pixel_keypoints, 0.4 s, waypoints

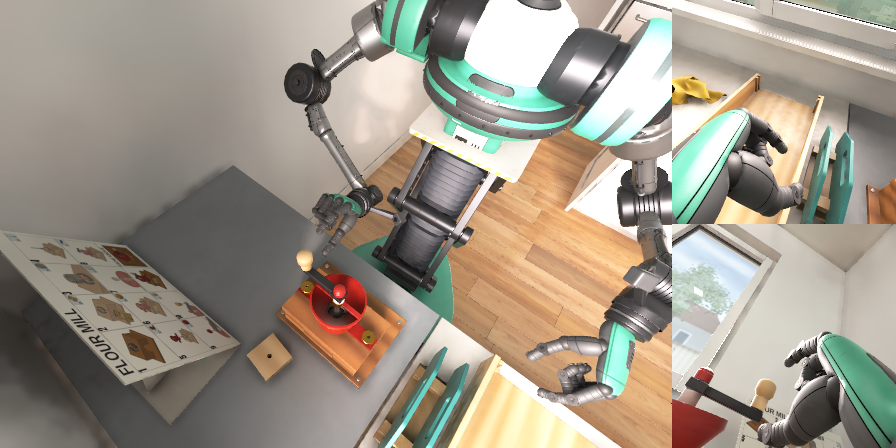R -23 31 654, -54 74 -41, -9 -54 -84, 50, tips 15 2 125, 15 91 126, 7 43 74, -10 40 66, -21 39 60. L 329 240 526, -74 36 56, 2 -82 57, 24, tips 15 -20 124, 15 -74 125, 6 -43 74, -10 -40 66, -22 -39 60. Base. Camera 775, 5 -57 -82

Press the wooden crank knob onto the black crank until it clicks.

R511472508482546493479515489t500499500i500500500m500500499r500500500l500500500 L796708500697698503707747498t500500500i500500500m500500499r500501500l500500500
